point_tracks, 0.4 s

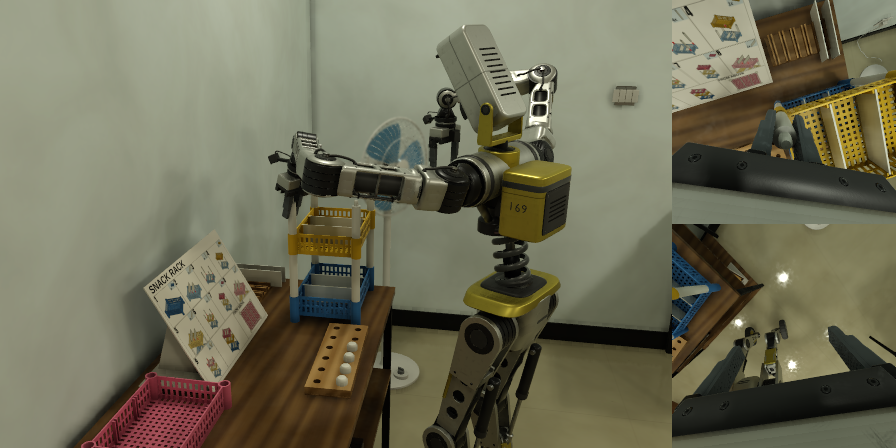R 347 -195 2095, 1 95 32, 67 -24 71, 110. L -126 -32 1800, -22 84 49, 66 -24 71, 22. Base. Camera 867, -1 -95 -32
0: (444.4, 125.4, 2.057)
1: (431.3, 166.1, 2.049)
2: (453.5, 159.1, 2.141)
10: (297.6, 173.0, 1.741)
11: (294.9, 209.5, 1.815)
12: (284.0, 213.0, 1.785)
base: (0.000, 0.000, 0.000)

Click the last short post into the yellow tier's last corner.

0: (443.9, 125.4, 2.057)
1: (430.9, 166.1, 2.049)
2: (453.1, 159.1, 2.141)
10: (297.1, 172.8, 1.741)
11: (297.0, 208.8, 1.821)
12: (281.4, 213.8, 1.778)
